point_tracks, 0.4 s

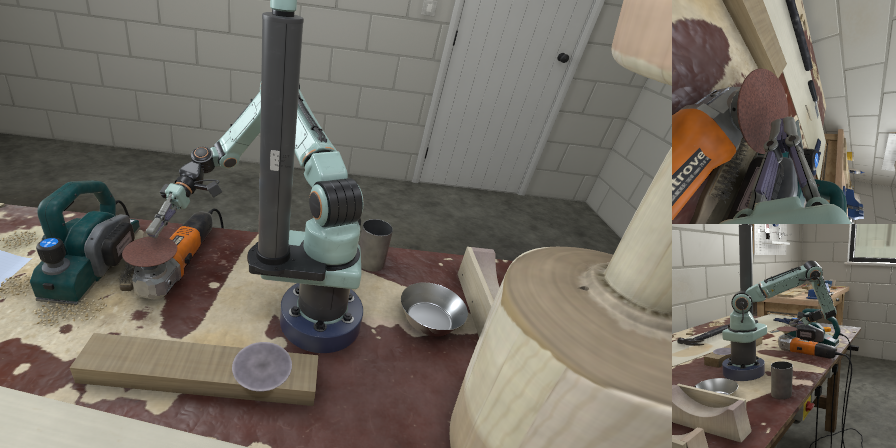R -368 11 843, -32 78 -53, -2 -57 -82, 0. Camera 643, 11 -84 -54
0: (184.3, 185.0, 0.907)
1: (155.9, 230.9, 0.851)
2: (152.2, 225.4, 0.834)

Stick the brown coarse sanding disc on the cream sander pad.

0: (176.4, 187.9, 0.865)
1: (150.1, 239.9, 0.825)
2: (145.4, 235.6, 0.807)
